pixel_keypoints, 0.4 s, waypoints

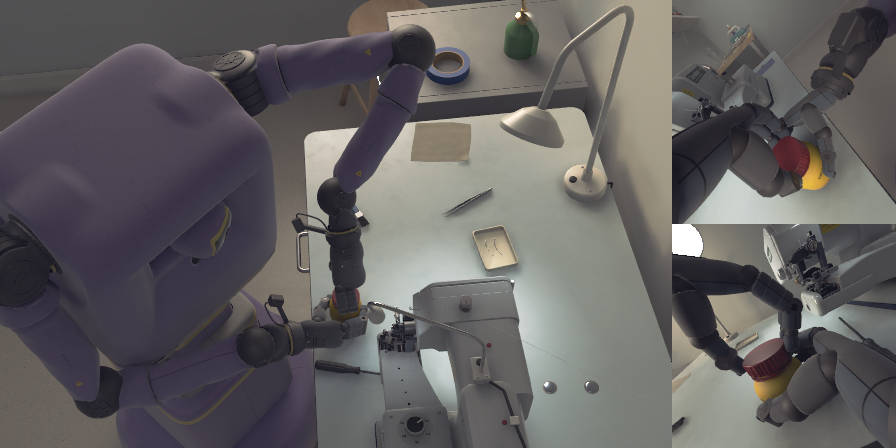R 21 164 1526, 45 -44 78, 89 32 -33, 57, tips 19 1 106, 26 74 106, 7 74 106. L 16 135 1490, 7 59 80, -18 -79 59, 44, tips 13 -11 105, 26 -71 106, 7 -71 106. Camera 2111, -8 -60 -80

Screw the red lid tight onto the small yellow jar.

R481676499486610502533638497t498486498i500519500m500517500 L503553500505588497509621503t500474494i501520495m501511498
